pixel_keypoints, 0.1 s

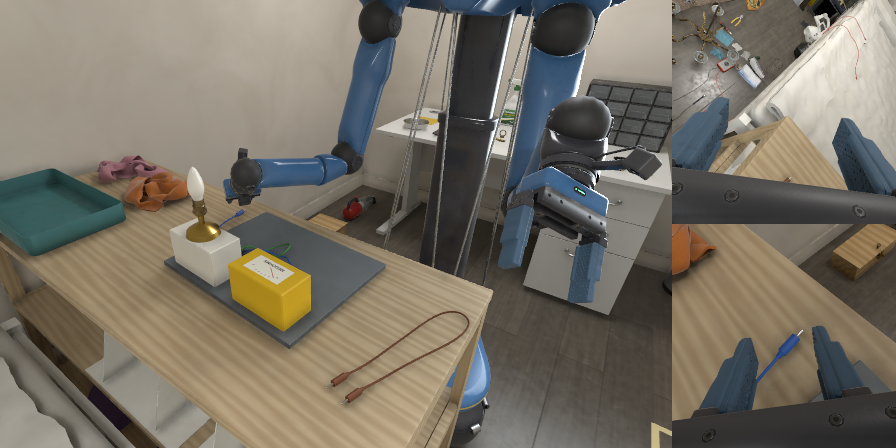R -287 -81 1171, -30 18 94, 93 -17 33, 50. L 249 61 465, -36 88 -31, -89 -42 -18, 94. Base. Camera 590, 2 -87 -49

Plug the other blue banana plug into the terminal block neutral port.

R402439508390458512414453507 L726446500 B500500500
